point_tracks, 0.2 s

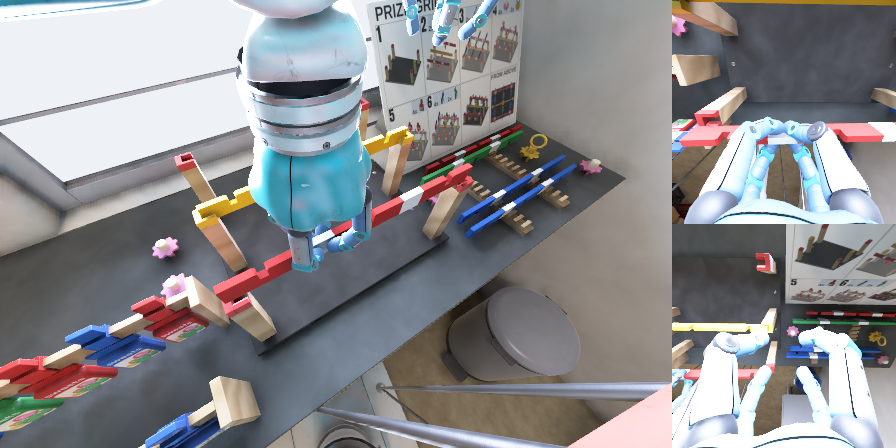R 132 -251 304, -1 60 80, 97 19 -13, 48, tips 0 -31 123, 31 0 123, 0 31 123, -30 0 123. L -16 16 238, 1 58 82, 23 -80 56, 8, tips 0 8 123, 9 0 122, 0 -13 122, -13 0 123. Base. Head -20 54. Camera 1119, 0 -59 -81
0: (488.5, -150.2, 0.208)
1: (411.8, 22.6, 0.308)
2: (467.3, 26.9, 0.299)
3: (0.000, -0.031, 0.123)
4: (0.031, 0.000, 0.123)
5: (0.000, 0.031, 0.123)
6: (-0.030, 0.000, 0.123)
10: (306.6, 132.7, 0.140)
11: (322.7, 228.0, 0.246)
12: (315.2, 251.6, 0.231)
13: (0.000, 0.008, 0.123)
14: (0.009, 0.000, 0.122)
15: (0.000, -0.013, 0.122)
16: (-0.013, 0.000, 0.123)
base: (0.000, 0.000, 0.000)
head: (-0.350, 0.941)

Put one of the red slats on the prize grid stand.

0: (488.1, -149.9, 0.208)
1: (411.3, 22.7, 0.308)
2: (467.3, 27.0, 0.299)
4: (0.030, 0.000, 0.123)
10: (303.5, 129.7, 0.140)
11: (322.6, 228.2, 0.244)
12: (317.2, 245.1, 0.234)
13: (-0.001, -0.010, 0.112)
14: (-0.015, -0.001, 0.103)
15: (-0.004, 0.014, 0.104)
16: (0.016, -0.001, 0.102)
